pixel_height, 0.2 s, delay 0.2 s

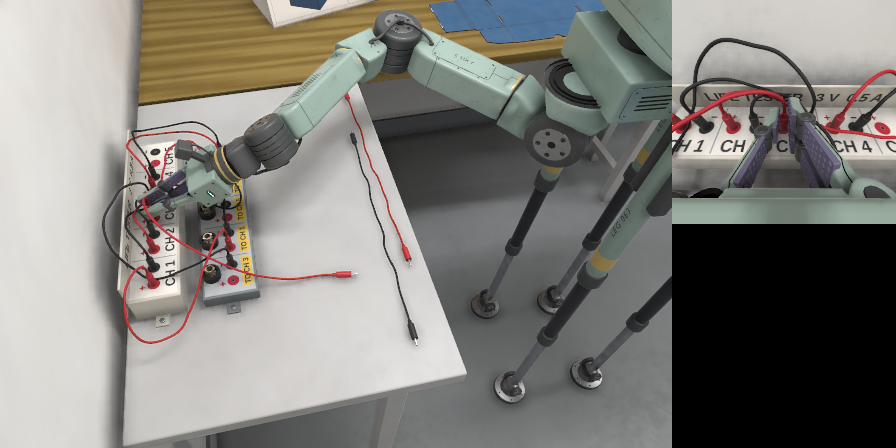R -321 685 573, -87 45 -18, -20 0 98, 10. Base. Camera 772, 0 79 61, 100 0 0

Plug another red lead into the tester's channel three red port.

R153204087501501498515 B500500500
